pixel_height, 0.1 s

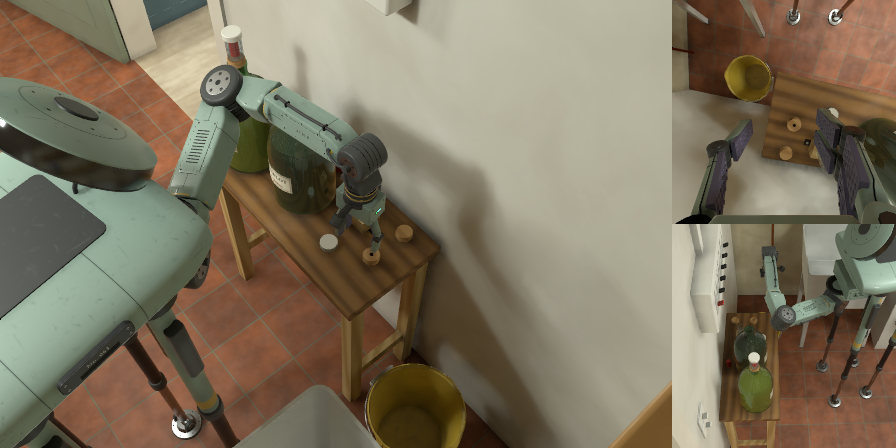R 32 1102 749, -1 100 0, -78 0 62, 72. Base. Camera 1365, -1 82 58, 100 1 0

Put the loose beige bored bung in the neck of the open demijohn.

R363236214500500499500
